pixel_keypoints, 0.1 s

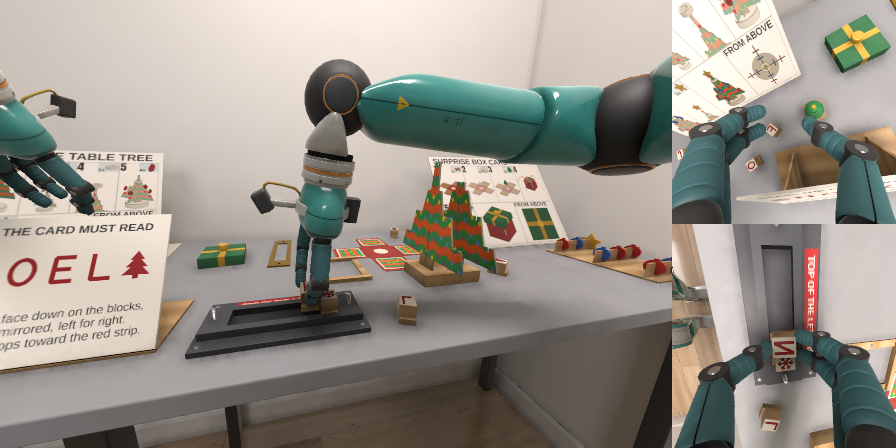R -36 87 315, -17 93 33, -21 -36 91, 21, tips 0 -19 145, 12 19 146, -12 19 146. L -416 -37 345, -20 67 71, 95 31 -2, 39, tips 0 29 146, 12 -28 147, -12 -28 146. Base. Camera 205, 0 -98 -21

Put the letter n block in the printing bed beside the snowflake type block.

R487475503475605525473587483t500510497i500492498m500491497 L164347500248470500214455500t500500500i500500500m500501500 B500500500
